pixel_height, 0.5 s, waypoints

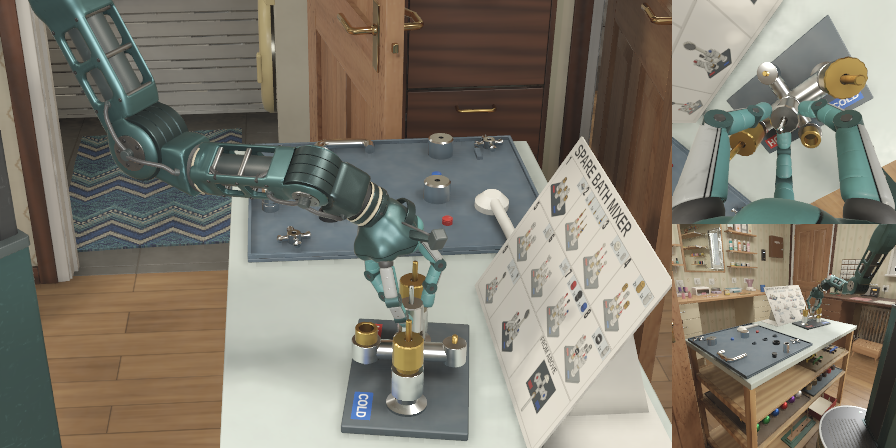R 94 832 1275, 27 96 -5, -92 24 -30, 33, tips 0 -25 152, 24 14 154, -18 10 150. Base. Camera 956, 0 48 88, 100 1 0

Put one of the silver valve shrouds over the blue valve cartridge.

R409279162500497501529t500486500i511507498m484509502 B500500500
